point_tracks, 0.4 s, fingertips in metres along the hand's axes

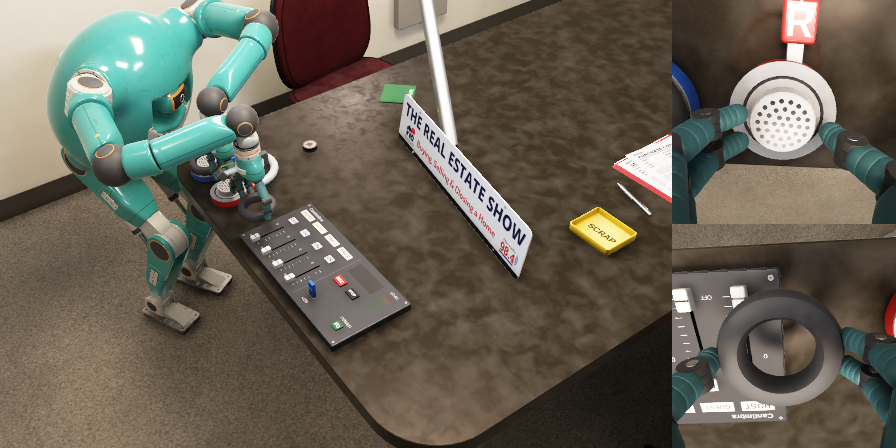R -190 -50 1779, 6 74 67, -55 -53 65, 85, tips 0 -55 145, 12 47 146, -12 47 146. L -279 -111 1904, 5 75 66, 54 54 -65, 53, tips 0 35 145, 12 -34 147, -12 -34 147. Base. Camera 1215, -5 -75 -66
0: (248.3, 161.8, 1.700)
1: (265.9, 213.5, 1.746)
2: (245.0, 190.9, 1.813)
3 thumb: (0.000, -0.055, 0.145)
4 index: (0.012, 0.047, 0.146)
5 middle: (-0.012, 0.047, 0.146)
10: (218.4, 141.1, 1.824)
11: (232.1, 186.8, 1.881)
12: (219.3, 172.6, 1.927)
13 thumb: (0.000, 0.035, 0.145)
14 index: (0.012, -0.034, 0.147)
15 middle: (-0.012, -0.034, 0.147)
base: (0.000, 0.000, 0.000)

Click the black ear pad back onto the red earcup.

0: (248.0, 161.5, 1.700)
1: (264.0, 211.5, 1.751)
2: (246.2, 192.1, 1.809)
3 thumb: (0.000, -0.004, 0.134)
4 index: (0.012, 0.008, 0.137)
5 middle: (-0.012, 0.008, 0.138)
10: (216.9, 110.3, 1.786)
11: (232.1, 159.2, 1.838)
12: (216.7, 142.8, 1.894)
13 thumb: (0.000, 0.042, 0.145)
14 index: (0.012, -0.041, 0.147)
15 middle: (-0.012, -0.041, 0.147)
